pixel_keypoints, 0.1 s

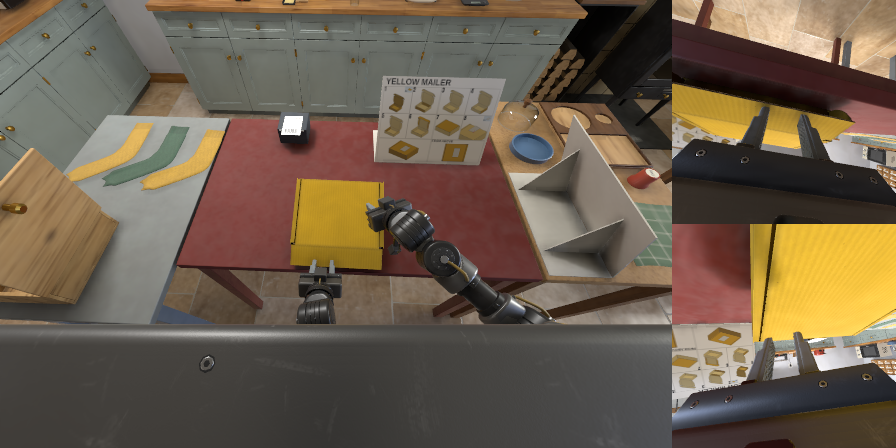R 116 -56 739, -24 -34 91, -93 34 -12, 27. L -39 122 745, 2 -42 91, -100 -2 1, 41. Base. Head 0 60. Camera 755, 0 -50 -87

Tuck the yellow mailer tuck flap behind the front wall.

R546470517535455520522463517 L483599502476559502496559502 B500500500 E500500
